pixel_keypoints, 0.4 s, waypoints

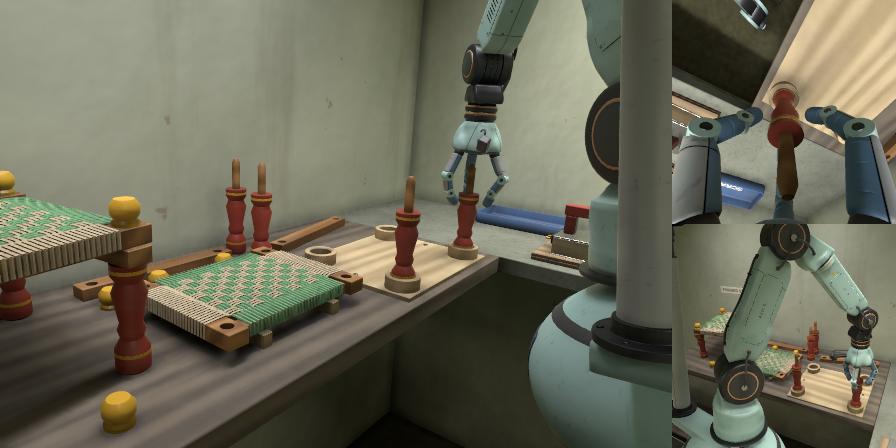R 266 -54 1008, -6 96 27, -79 -21 58, 56, tips 0 -36 146, 31 18 146, -31 18 146. Base. Camera 322, 5 -97 -25

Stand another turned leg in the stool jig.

R635353485647451483608440487t500500500i500500500m499501500
